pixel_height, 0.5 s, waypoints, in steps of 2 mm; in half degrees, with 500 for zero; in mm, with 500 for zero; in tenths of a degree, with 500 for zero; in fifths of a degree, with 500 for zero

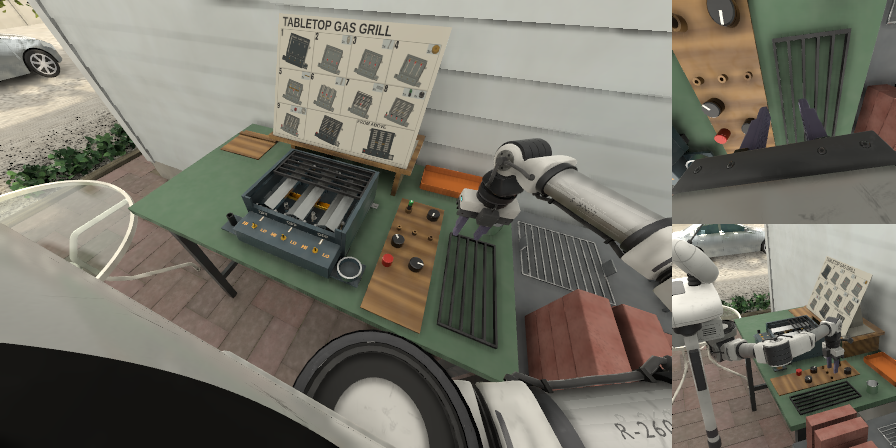R 343 463 359, 0 100 0, 96 0 -29, 41. Base. Head 24 50. Camera 1425, 0 77 64, 100 0 0

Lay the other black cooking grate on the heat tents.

R479252456500512499500 B500500500
